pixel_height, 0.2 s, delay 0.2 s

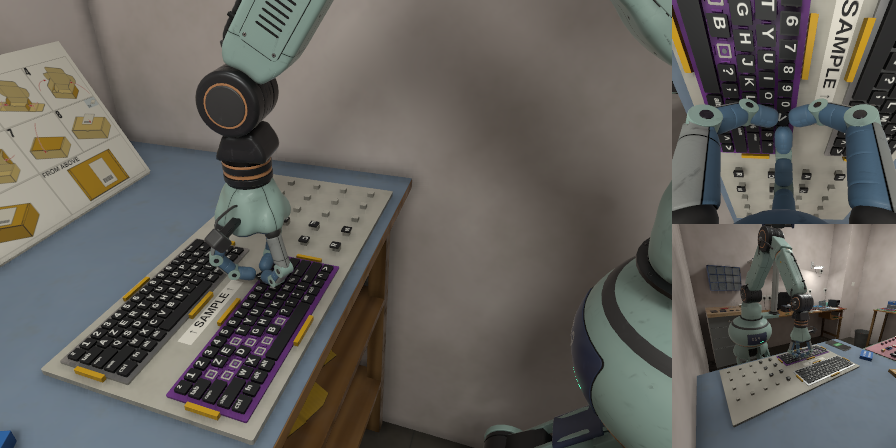R -113 404 530, -1 100 0, -69 -1 73, 13, tips 0 -15 133, 13 7 133, -12 7 133. Base. Camera 435, -1 52 85, 100 2 0

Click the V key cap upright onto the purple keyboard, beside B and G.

R262307031499584500487t500504497i493497495m507496495
